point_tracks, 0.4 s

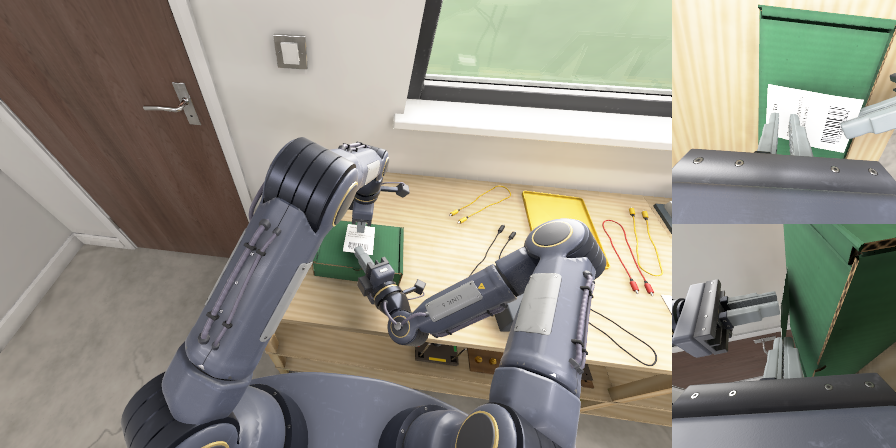R 59 73 784, -41 -65 65, -3 71 70, 0. L 68 4 830, 0 60 80, -14 79 -60, 12. Base. Head 6 52. Camera 767, 0 -61 -79
0: (382.2, 288.5, 0.707)
1: (358.7, 248.9, 0.777)
2: (358.1, 254.1, 0.792)
10: (363.8, 194.3, 0.735)
11: (359.7, 229.2, 0.821)
12: (360.8, 219.7, 0.840)
base: (0.000, 0.000, 0.000)
head: (0.106, 0.910)

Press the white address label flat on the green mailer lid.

0: (382.4, 287.9, 0.710)
1: (358.9, 248.6, 0.780)
2: (358.3, 253.8, 0.794)
10: (363.1, 201.8, 0.755)
11: (359.2, 235.1, 0.841)
12: (360.3, 225.7, 0.860)
head: (0.104, 0.910)
